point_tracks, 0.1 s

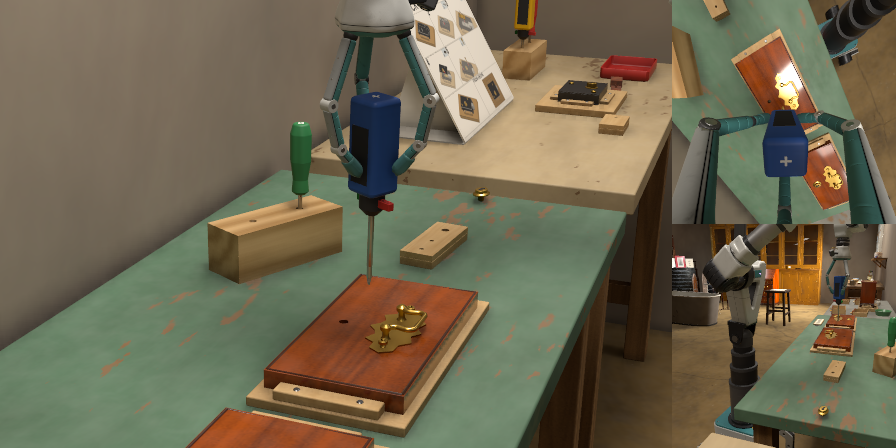R 41 -68 1224, 1 94 35, 17 35 -92, 41, tips 0 -28 198, 23 14 199, -21 13 199. Base. Camera 1428, 1 -94 -33
0: (373.1, 52.2, 1.181)
1: (366.9, 152.8, 1.252)
2: (378.3, 169.3, 1.196)
3: (0.000, -0.028, 0.198)
4: (0.023, 0.014, 0.199)
5: (-0.021, 0.013, 0.199)
base: (0.000, 0.000, 0.000)

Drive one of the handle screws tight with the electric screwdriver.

0: (387.2, 92.5, 1.167)
1: (382.6, 194.7, 1.230)
2: (391.8, 208.2, 1.187)
3: (0.000, -0.004, 0.191)
4: (-0.007, -0.007, 0.186)
5: (0.008, -0.002, 0.188)
